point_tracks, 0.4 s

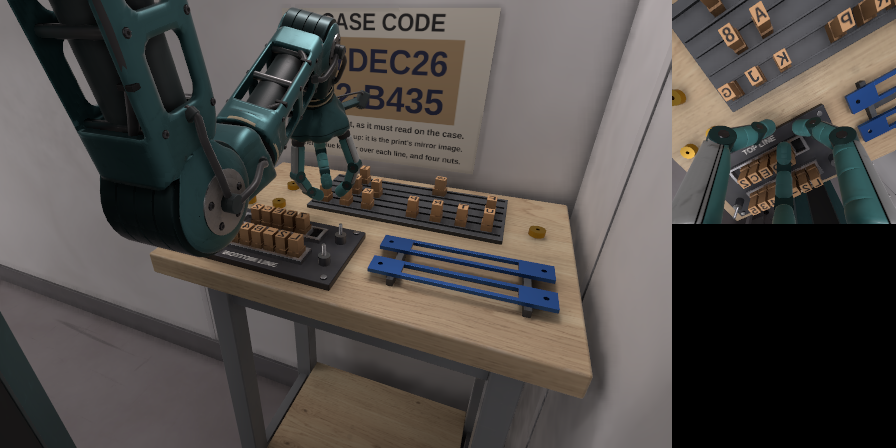R -13 -61 665, 13 83 54, 14 52 -84, 24, tips 0 -21 152, 18 10 152, -17 10 152. Base. Camera 354, -1 -87 -50
0: (315.8, 115.1, 0.600)
1: (325.5, 180.3, 0.683)
2: (328.8, 192.1, 0.646)
3: (0.000, -0.021, 0.152)
4: (0.018, 0.010, 0.152)
5: (-0.017, 0.010, 0.152)
base: (0.000, 0.000, 0.000)

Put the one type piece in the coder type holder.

0: (344.0, 100.7, 0.680)
1: (350.4, 156.4, 0.772)
2: (354.7, 168.1, 0.737)
4: (0.019, 0.010, 0.152)
5: (-0.018, 0.011, 0.152)
